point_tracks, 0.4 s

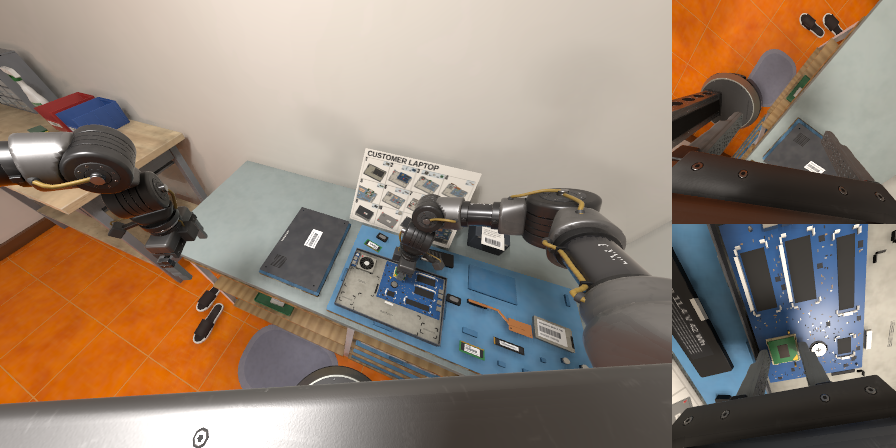R 226 163 777, 0 62 78, -36 73 -58, 41. L -361 77 571, 0 62 78, -5 -78 62, 110. Base. Camera 1582, 0 -62 -78
0: (409.2, 252.1, 0.683)
1: (401.8, 262.8, 0.795)
2: (398.5, 277.7, 0.760)
10: (165.4, 223.8, 0.477)
11: (201.5, 232.5, 0.611)
12: (183.9, 276.8, 0.530)
base: (0.000, 0.000, 0.000)

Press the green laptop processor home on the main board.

0: (409.5, 251.4, 0.681)
1: (401.0, 267.1, 0.781)
2: (399.8, 272.2, 0.768)
10: (165.4, 223.9, 0.477)
11: (201.6, 232.5, 0.611)
12: (183.9, 276.8, 0.530)
